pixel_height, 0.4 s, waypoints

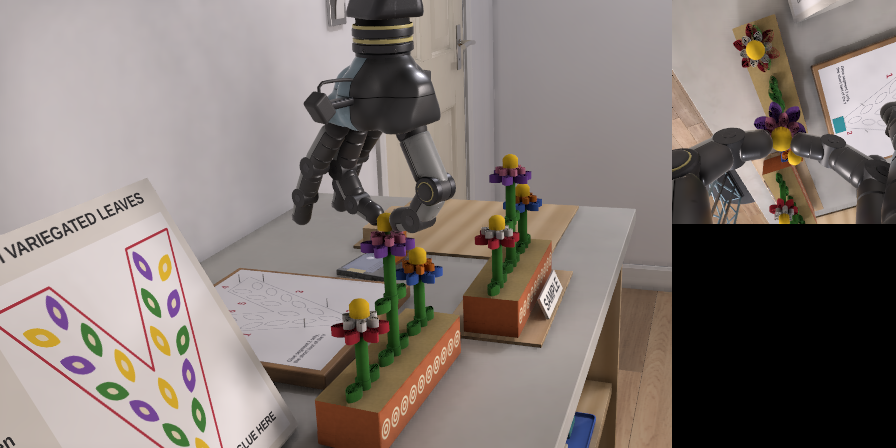R 35 243 793, -3 100 4, -68 -5 73, 15, tips 0 -22 158, 30 100 174, 0 16 160, -30 100 173. Camera 442, -2 29 96, 100 7 0

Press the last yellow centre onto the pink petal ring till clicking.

R385228192500500500485t500503499i500500500m500495498r500500500
